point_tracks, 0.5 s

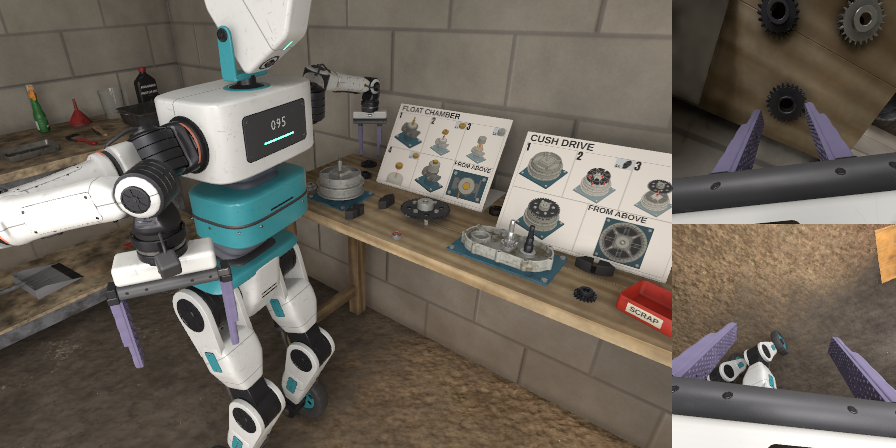R -226 184 671, 4 88 47, -95 18 -26, 128. L 138 -296 1791, 4 88 46, -99 -3 13, 58. Base. Camera 1460, -3 -88 -47
0: (169.9, 279.0, 0.614)
1: (235.6, 332.2, 0.690)
2: (134.7, 356.4, 0.651)
10: (369.0, 120.9, 1.735)
11: (359.5, 150.1, 1.796)
12: (378.6, 150.3, 1.786)
base: (0.000, 0.000, 0.000)

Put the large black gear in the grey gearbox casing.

0: (169.8, 279.1, 0.615)
1: (235.5, 332.2, 0.690)
2: (134.6, 356.4, 0.652)
10: (367.8, 129.5, 1.750)
11: (360.1, 158.2, 1.810)
12: (375.7, 158.4, 1.801)
